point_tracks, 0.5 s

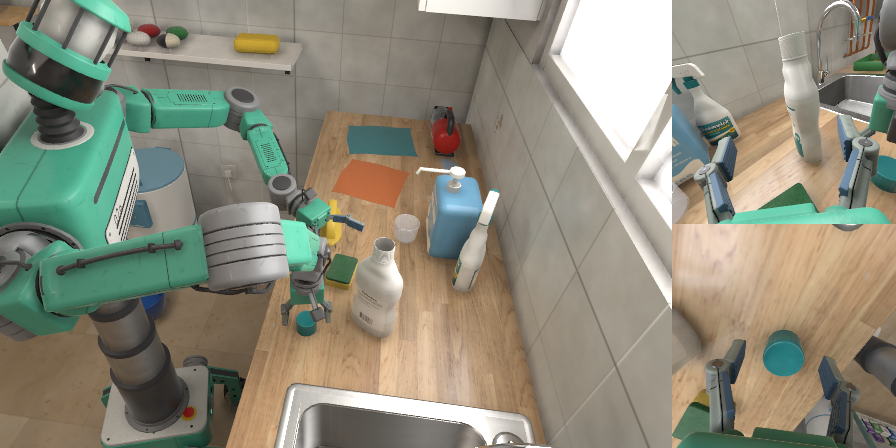R -69 221 1018, -5 75 65, -99 4 -11, 85. L 24 40 1039, 74 56 -38, -66 47 -59, 108. Base. Camera 875, 5 -75 -66
0: (305.8, 283.7, 0.939)
1: (328.0, 316.5, 1.024)
2: (282.9, 319.2, 1.012)
10: (309.0, 212.0, 1.084)
11: (327.2, 253.5, 1.001)
12: (361.9, 226.8, 1.076)
base: (0.000, 0.000, 0.000)

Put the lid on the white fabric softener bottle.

0: (305.0, 289.0, 0.953)
1: (316.9, 321.6, 1.034)
2: (293.1, 323.2, 1.028)
10: (308.9, 212.0, 1.084)
11: (327.1, 253.4, 1.001)
12: (361.8, 226.7, 1.076)
